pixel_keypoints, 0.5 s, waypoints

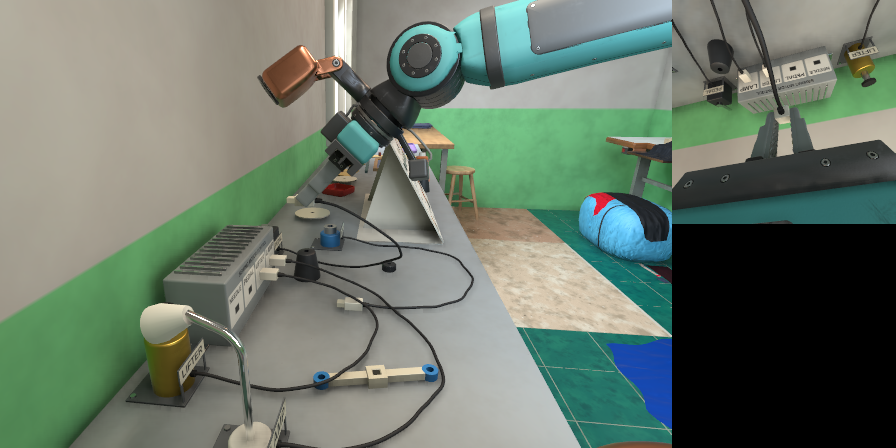R -38 -42 554, -67 66 34, -15 33 -93, 17. Camera 325, 0 -95 -32

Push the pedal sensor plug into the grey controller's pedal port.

R507487532454566512450575541
